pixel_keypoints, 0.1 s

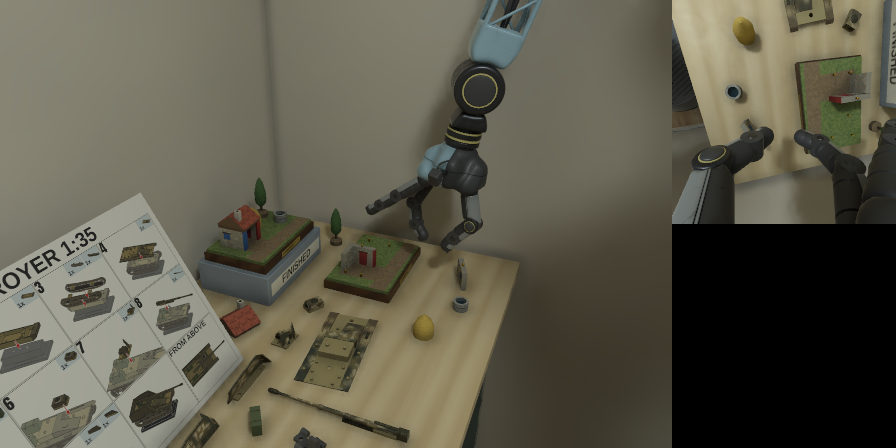R 184 20 1053, -17 89 43, -81 -37 46, 27, tips 0 -26 176, 30 125 157, 0 24 178, -30 124 157. Camera 610, -1 -88 -47

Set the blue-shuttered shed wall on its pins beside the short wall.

R623425496620522498594509495t500501501i500499500m500500500r500499501
